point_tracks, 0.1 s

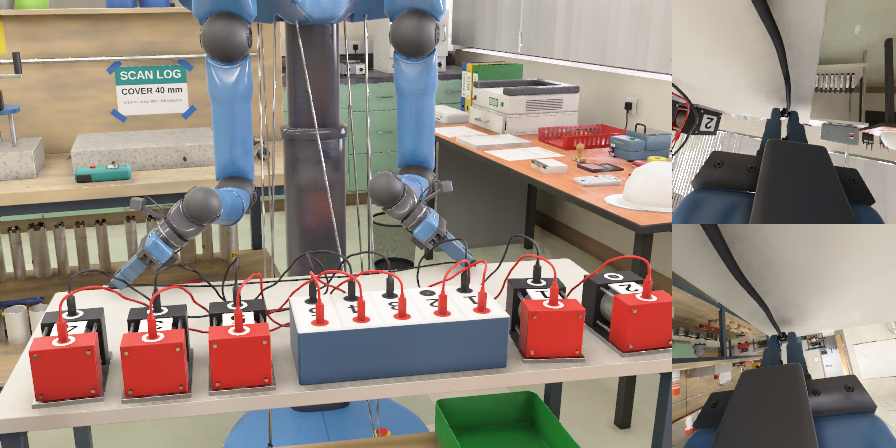R -428 111 1466, -75 66 8, 15 29 -95, 13. L 273 71 1569, 76 65 7, 16 -28 95, 13. Base. Camera 1399, -1 -96 -29
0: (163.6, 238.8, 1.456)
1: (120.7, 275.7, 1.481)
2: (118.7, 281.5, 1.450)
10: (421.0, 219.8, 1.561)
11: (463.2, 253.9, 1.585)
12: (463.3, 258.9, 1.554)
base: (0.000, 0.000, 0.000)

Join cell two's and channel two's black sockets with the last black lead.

0: (167.4, 215.7, 1.444)
1: (127.7, 258.6, 1.463)
2: (126.2, 261.3, 1.444)
10: (425.0, 200.4, 1.551)
11: (464.8, 239.5, 1.566)
12: (465.0, 241.7, 1.546)
